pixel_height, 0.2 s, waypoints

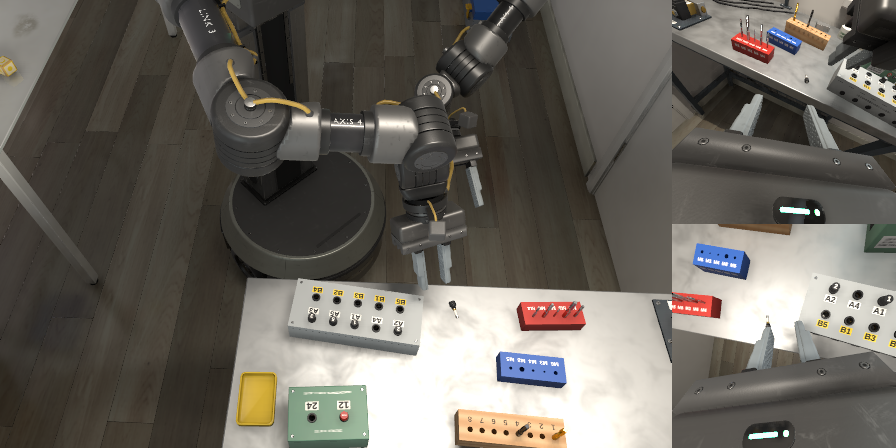R 164 807 431, 18 85 -49, -95 1 -32, 30. L 230 815 589, 22 45 -87, -97 0 -25, 58. Camera 898, 0 83 56, 100 0 0

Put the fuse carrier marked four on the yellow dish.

R449281067502507501500 L461195086500500500513
